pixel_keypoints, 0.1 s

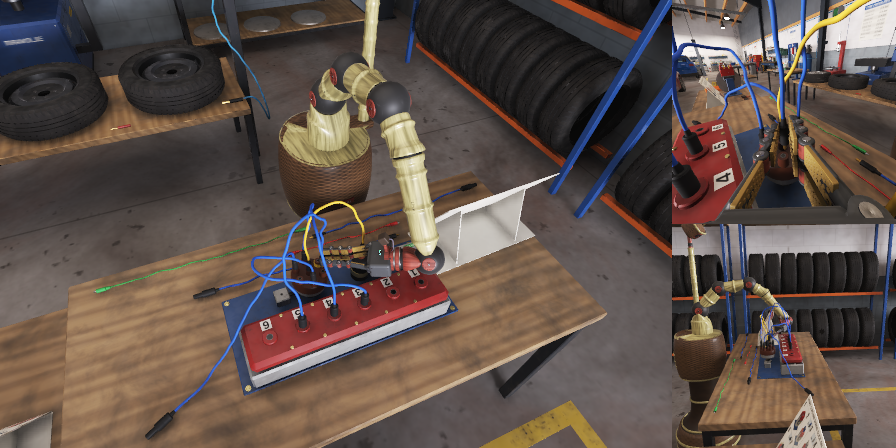R -23 96 1087, -97 1 23, 15 -74 66, 14. Base. Camera 1059, 1 -66 -75

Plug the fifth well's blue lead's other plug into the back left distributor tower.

R533553502491557507492548498 B500500500
